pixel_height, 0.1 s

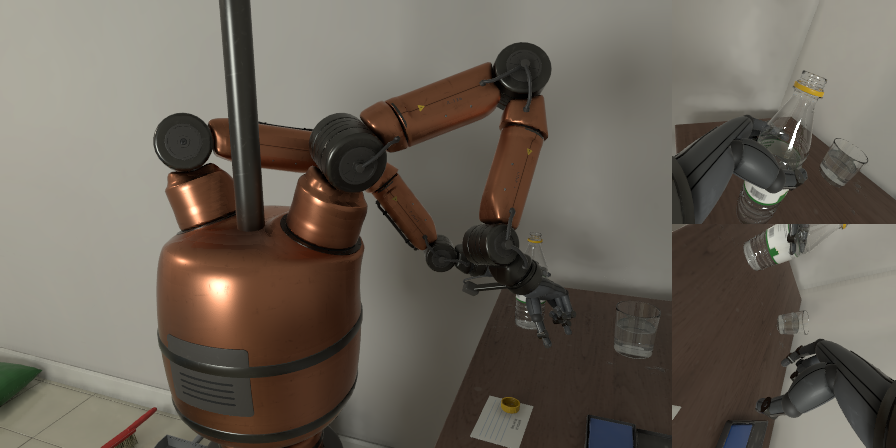R 373 502 929, 29 89 -35, 77 1 64, 35, tips 13 6 105, 13 72 105, 5 37 62, -9 34 56. L 421 504 1181, 70 34 -63, -67 1 -74, 44, tips 12 -14 104, 17 -72 106, 4 -71 105, -11 -74 102. Camera 617, -1 30 95, 100 3 0

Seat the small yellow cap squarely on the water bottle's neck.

R555346097488513492501t500500500i500500500m500500499r500500500 L537278113500500500485t499478495i500505501m500511498r501506500
